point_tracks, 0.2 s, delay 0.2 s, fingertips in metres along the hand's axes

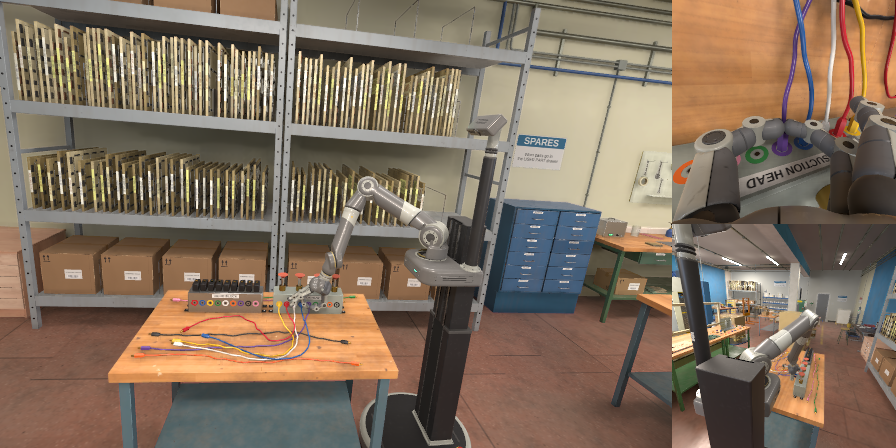R -135 420 1857, -45 88 17, -88 -40 -24, 0, tips 0 -11 158, 30 94 176, 0 9 162, -30 103 174. Base. Camera 925, 8 -97 -24
0: (318.5, 286.6, 1.836)
1: (309.7, 307.7, 1.859)
2: (306.1, 306.3, 1.854)
3 thumb: (0.000, -0.011, 0.158)
4 index: (0.030, 0.094, 0.176)
5 middle: (0.000, 0.009, 0.162)
6 ring: (-0.030, 0.103, 0.174)
base: (0.000, 0.000, 0.000)

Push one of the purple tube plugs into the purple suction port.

0: (318.8, 287.2, 1.831)
1: (310.0, 308.1, 1.856)
2: (306.3, 306.7, 1.851)
3 thumb: (0.000, 0.003, 0.148)
5 middle: (0.000, -0.016, 0.144)
6 ring: (-0.030, 0.109, 0.170)
base: (0.000, 0.000, -0.004)
